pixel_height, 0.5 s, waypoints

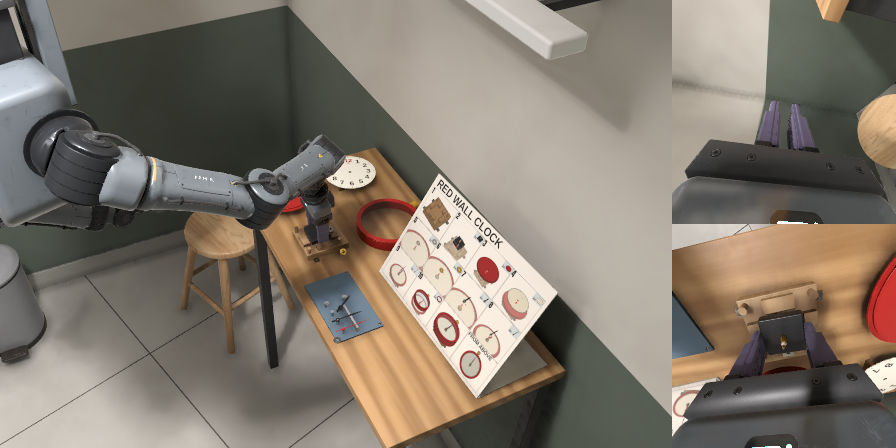R -50 1228 1319, 4 99 10, -42 -7 91, 55. L -454 1238 1555, 66 0 75, 0 100 0, 16. Base. Camera 1279, 0 68 74, 100 0 0

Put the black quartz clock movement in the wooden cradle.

R317230043489500504490 L178175041 B500500500
